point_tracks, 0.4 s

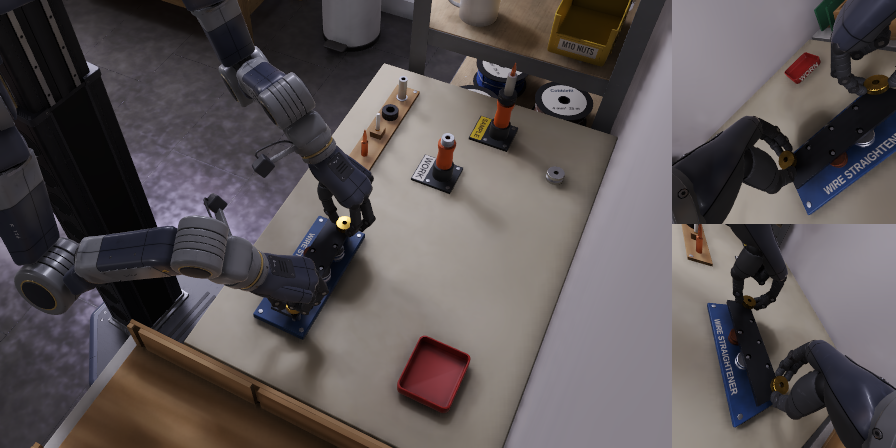R -65 121 1067, 2 61 80, 97 -21 13, 22, tips 16 27 124, 24 63 125, 6 65 125, -9 41 57, -21 41 52. L 13 -3 1161, 2 60 80, -82 -45 35, 21, tips 15 -29 124, 24 -65 126, 6 -66 125, -10 -42 56, -22 -41 51. Base. Camera 1833, -2 -61 -80
0: (287.6, 256.5, 0.972)
1: (280.3, 302.7, 1.064)
2: (306.3, 296.8, 1.070)
3: (0.016, 0.027, 0.124)
4: (0.024, 0.063, 0.125)
5: (0.006, 0.065, 0.125)
6: (-0.009, 0.041, 0.057)
7: (-0.021, 0.041, 0.052)
10: (341.9, 174.7, 1.065)
11: (332.7, 215.6, 1.168)
12: (352.6, 226.4, 1.154)
13: (0.015, -0.029, 0.124)
14: (0.024, -0.065, 0.126)
15: (0.006, -0.066, 0.125)
16: (-0.010, -0.042, 0.056)
17: (-0.022, -0.041, 0.051)
base: (0.000, 0.000, 0.000)

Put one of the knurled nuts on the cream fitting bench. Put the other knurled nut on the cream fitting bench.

0: (287.6, 251.9, 0.962)
1: (284.9, 298.3, 1.055)
2: (301.8, 293.6, 1.059)
3: (0.016, 0.042, 0.120)
4: (0.022, 0.056, 0.123)
5: (0.006, 0.057, 0.122)
6: (-0.010, 0.041, 0.057)
7: (-0.021, 0.041, 0.051)
10: (344.4, 167.5, 1.049)
11: (338.0, 212.1, 1.149)
12: (351.8, 218.2, 1.141)
13: (0.017, -0.046, 0.119)
14: (0.023, -0.057, 0.123)
15: (0.006, -0.057, 0.122)
16: (-0.010, -0.043, 0.056)
17: (-0.021, -0.041, 0.051)
